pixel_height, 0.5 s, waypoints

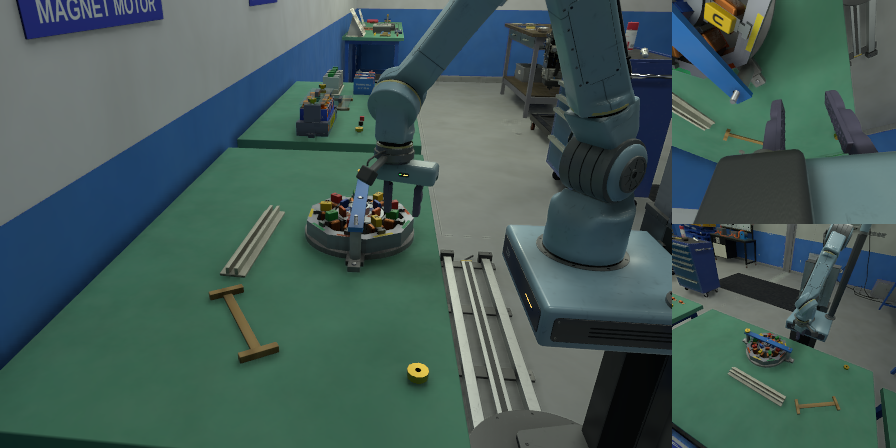R 103 364 849, 0 100 0, 93 0 -37, 41. Base. Camera 498, 0 43 90, 100 -1 0

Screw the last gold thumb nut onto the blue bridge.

R402233134500401500500 B500500500
